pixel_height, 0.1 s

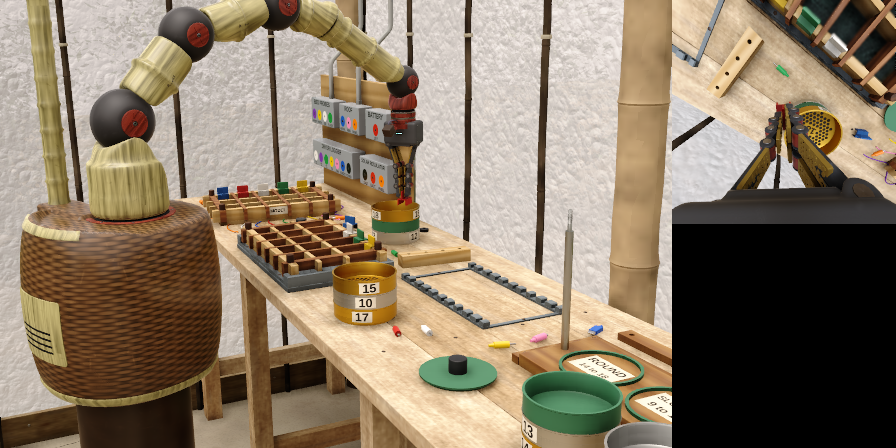R 165 443 2088, 1 100 1, -87 0 49, 3. Base. Camera 605, -1 25 97, 100 3 0

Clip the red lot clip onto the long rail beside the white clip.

R380188162499461500497 B500500500
